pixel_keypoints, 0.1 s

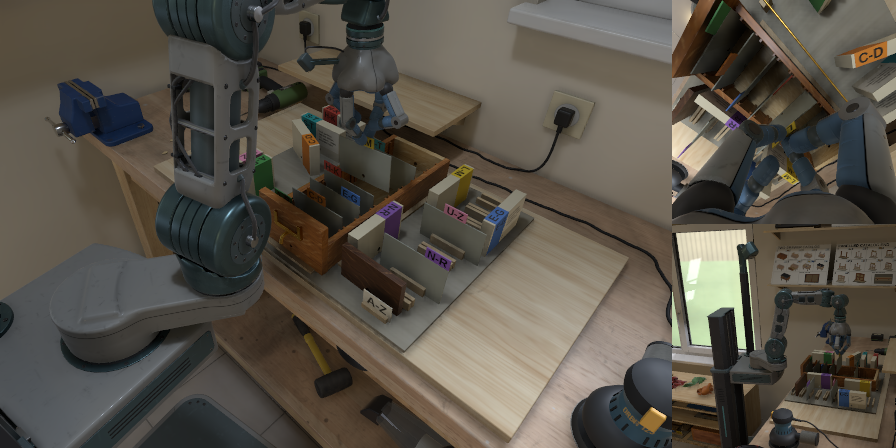R 52 -162 822, 4 78 62, 69 -47 55, 0, tips 0 -8 157, 21 0 124, 0 8 157, -21 0 124. Base. Camera 604, 2 -76 -65

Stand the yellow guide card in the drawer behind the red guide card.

R528272508524372507531366507t500506497i500500501m500490494r500500501 B500500500
